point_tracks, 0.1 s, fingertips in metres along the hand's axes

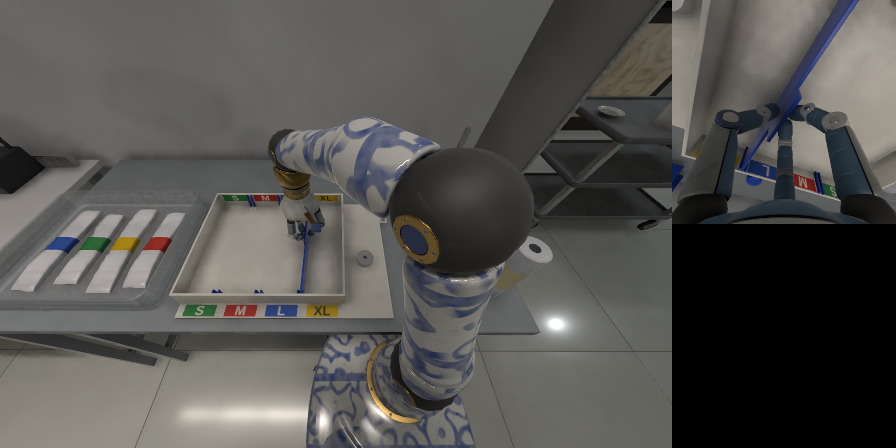R -85 21 611, 1 63 78, -100 1 1, 11, tips 0 -15 146, 10 8 145, -10 8 146. Base. Head 0 52. Camera 568, 0 -62 -78
0: (297.8, 199.6, 0.518)
1: (309.5, 230.8, 0.611)
2: (298.1, 230.9, 0.612)
3 thumb: (0.000, -0.015, 0.146)
4 index: (0.010, 0.008, 0.145)
5 middle: (-0.010, 0.008, 0.146)
base: (0.000, 0.000, 0.000)
head: (0.001, 0.900)

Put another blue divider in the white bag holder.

0: (296.7, 196.5, 0.511)
1: (310.3, 228.7, 0.604)
2: (295.8, 228.7, 0.604)
3 thumb: (0.000, -0.018, 0.147)
4 index: (0.015, 0.009, 0.147)
5 middle: (-0.015, 0.009, 0.147)
head: (-0.002, 0.898)
